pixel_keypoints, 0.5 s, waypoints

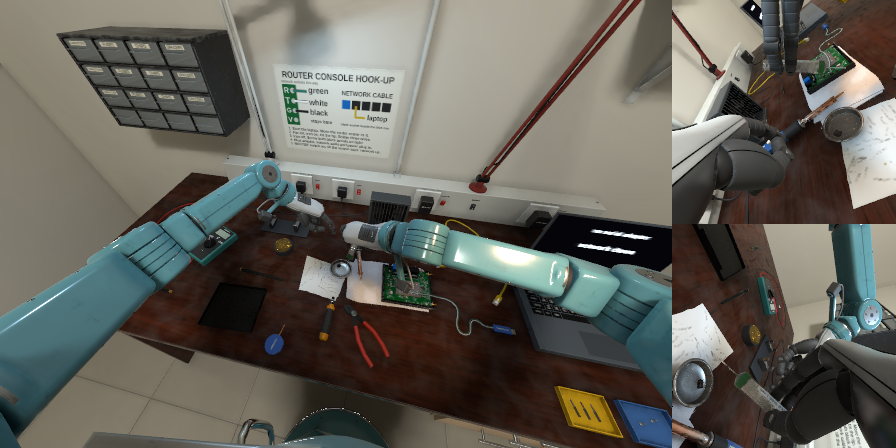R 54 40 583, 2 15 99, -94 -33 7, 11, tips 16 34 124, 21 60 127, 4 60 126. L -71 21 676, 0 69 72, -99 11 -11, 0, tips 33 -78 95, 29 -110 121, 5 -40 64. Base. Head 3 47. Camera 1344, 0 -69 -73

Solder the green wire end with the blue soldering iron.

R524515499523524500516520499t501516495i499491497m500495498 L472464499472509500479508500t500500500i500499500m500500500 B503426412 E499500
